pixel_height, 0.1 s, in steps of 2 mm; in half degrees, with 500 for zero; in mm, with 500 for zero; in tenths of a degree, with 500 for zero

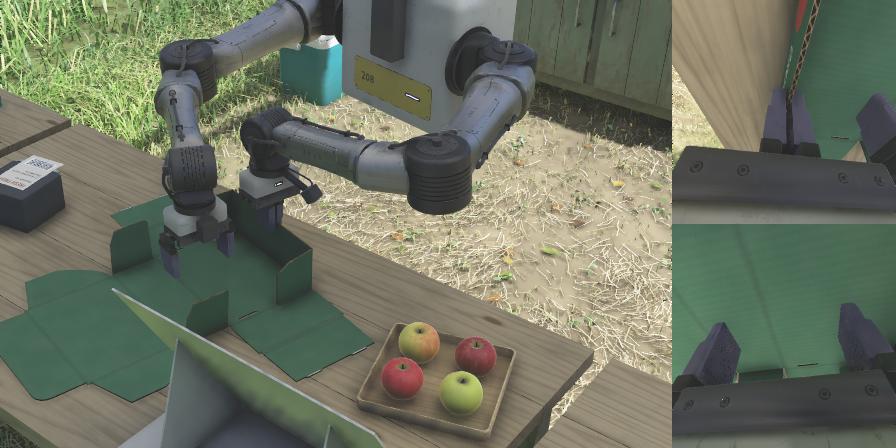R -221 987 1448, 0 100 0, 79 0 61, 94. L -104 966 1536, -1 100 0, -79 -1 -62, 3. Base. Camera 1846, 1 54 84, 100 -1 0

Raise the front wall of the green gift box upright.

R183233451500500500500 L270221438500500499501 B500500500
